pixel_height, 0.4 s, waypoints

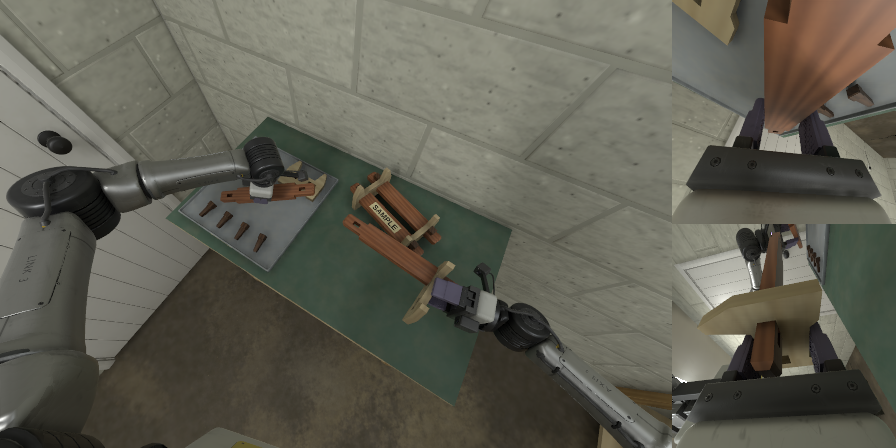R 207 543 104, -92 1 40, 1 100 -1, 55. L -208 598 391, -30 94 14, -2 15 -99, 43. Base. Head 15 64. Camera 702, 0 90 44, 100 0 0

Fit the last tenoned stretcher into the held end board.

R433291159500500501490 L265197120502467487490 B500500500 E499500
